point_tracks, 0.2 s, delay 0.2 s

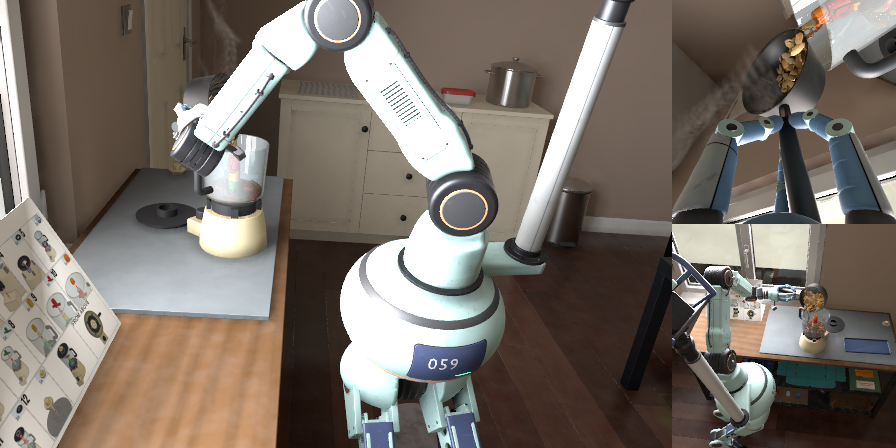R -287 -231 1293, -18 -40 90, -90 44 2, 13, tips 0 -10 143, 13 7 144, -14 12 145. Base. Camera 694, 9 -92 -39
0: (199.4, 129.7, 1.185)
1: (207.5, 111.8, 1.293)
2: (193.9, 118.6, 1.293)
3: (0.000, -0.010, 0.143)
4: (0.013, 0.007, 0.144)
5: (-0.014, 0.012, 0.145)
base: (0.000, 0.000, 0.000)

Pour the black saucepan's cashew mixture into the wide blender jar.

0: (210.8, 134.9, 1.200)
1: (221.7, 111.9, 1.304)
2: (202.1, 117.7, 1.303)
3: (-0.001, 0.002, 0.137)
4: (-0.029, -0.006, 0.106)
5: (0.027, -0.012, 0.098)
